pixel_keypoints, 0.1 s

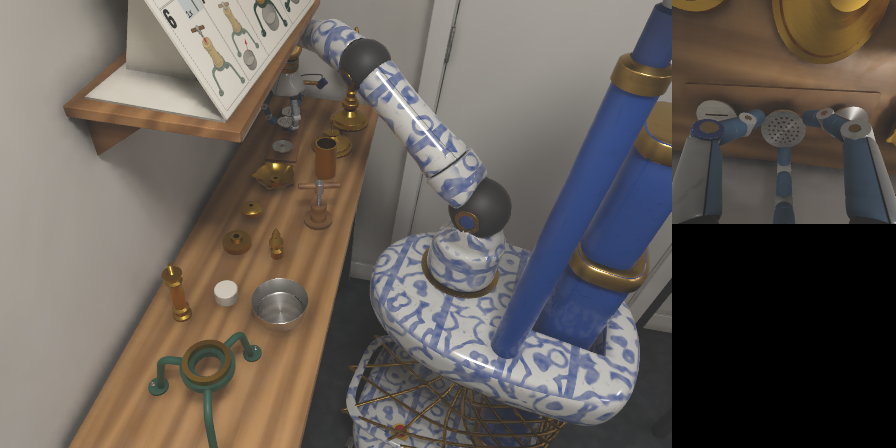R -132 -275 1335, -7 72 69, -51 57 -65, 49, tips 0 -33 146, 28 16 146, -27 16 146. Base. Camera 773, 5 -72 -69

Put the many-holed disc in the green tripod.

R457273488457331483447343487t500502499i498498499m502498499
